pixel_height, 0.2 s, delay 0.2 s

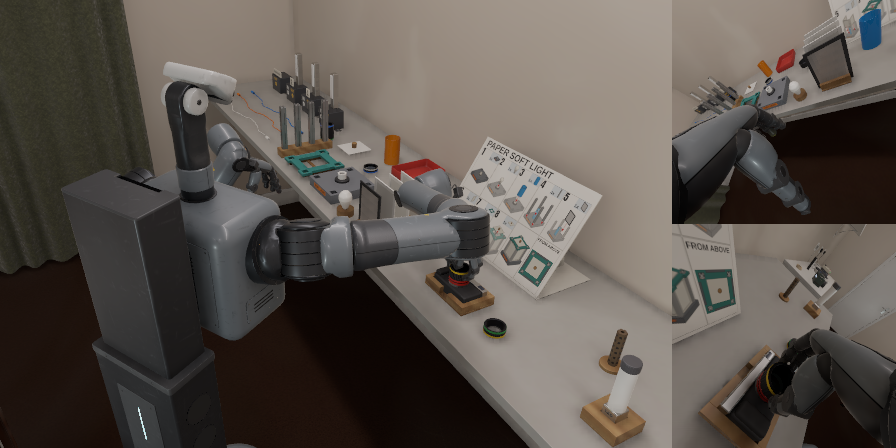R 309 821 1166, -1 100 0, 58 0 -81, 43, tips 15 15 123, 26 75 124, 6 74 124, -14 43 56. L -206 732 1389, 0 100 0, -55 0 -84, 96, tips 17 13 122, 29 -106 123, 6 -107 125, -18 -107 121. Base. Camera 902, 0 51 86, 100 0 0

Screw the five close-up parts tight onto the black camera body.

R461268080500501500504t499497500i500502500m500502500r500500500 L262195170500500500500
